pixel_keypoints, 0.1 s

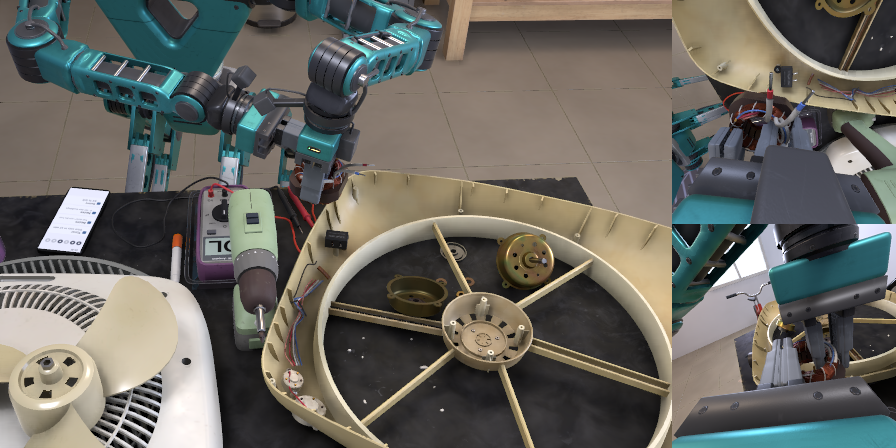R -17 -115 1152, 93 36 -9, -33 68 -65, 2. L -32 -53 1133, -16 70 69, -30 64 -71, 20. Camera 869, 4 -73 -68

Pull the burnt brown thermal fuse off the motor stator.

R414331497490368497486379499 L490345498475449505479436492
